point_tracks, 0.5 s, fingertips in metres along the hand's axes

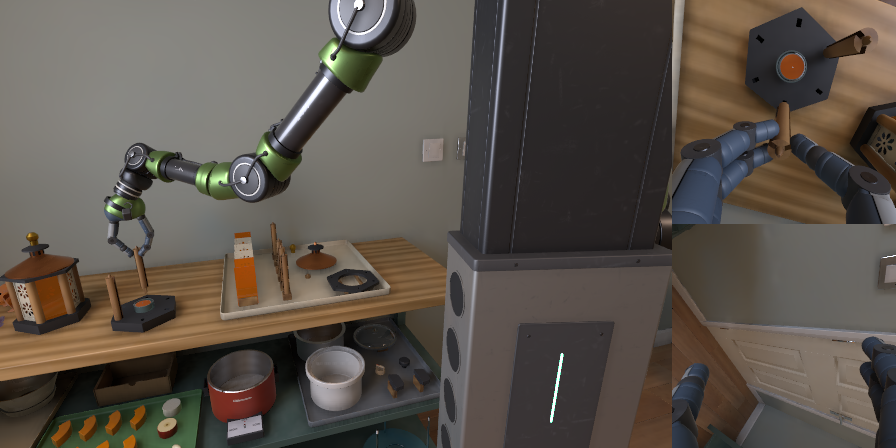R 558 -92 1087, 10 27 96, 3 -96 27, 126, tips 0 -75 146, 12 74 147, -12 74 147. L -524 69 957, 6 95 30, -89 19 -41, 9, tips 0 13 145, 12 -13 146, -12 -14 146. Base. Camera 487, -3 -96 -29
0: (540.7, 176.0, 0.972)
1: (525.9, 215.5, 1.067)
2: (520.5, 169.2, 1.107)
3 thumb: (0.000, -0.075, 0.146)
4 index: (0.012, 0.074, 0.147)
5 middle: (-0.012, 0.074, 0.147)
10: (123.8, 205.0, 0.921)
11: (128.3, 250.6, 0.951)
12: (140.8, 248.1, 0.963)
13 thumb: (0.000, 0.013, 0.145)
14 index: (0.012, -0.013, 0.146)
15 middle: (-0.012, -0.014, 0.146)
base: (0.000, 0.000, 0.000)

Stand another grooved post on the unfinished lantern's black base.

0: (540.8, 176.1, 0.972)
1: (526.0, 215.5, 1.067)
2: (520.6, 169.2, 1.107)
10: (124.9, 208.2, 0.925)
11: (131.1, 253.1, 0.957)
12: (139.6, 251.5, 0.965)
13 thumb: (0.000, 0.007, 0.142)
14 index: (0.012, -0.008, 0.145)
15 middle: (-0.012, -0.009, 0.145)
